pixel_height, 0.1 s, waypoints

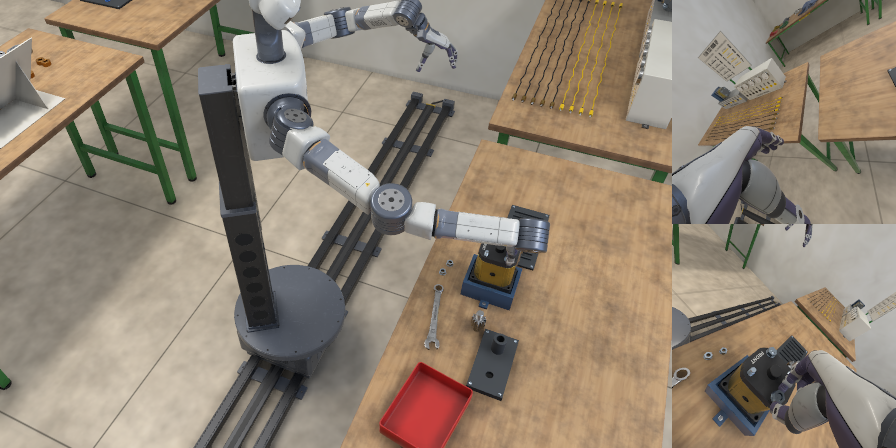R 415 1189 993, 0 100 0, 20 0 98, 7, tips 17 31 124, 15 61 125, 7 45 62, -10 43 56, -22 41 51. L 298 1075 1719, 0 100 0, -99 0 -17, 96, tips 15 12 123, 21 -106 124, 4 -106 125, -13 -107 122, -28 -104 102. Base. Camera 1372, -2 73 69, 100 3 0

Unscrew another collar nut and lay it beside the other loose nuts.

R509256183500564500505t499497500i499503500m500500500r500499500l500500500 L435065298500500500500 B500500501
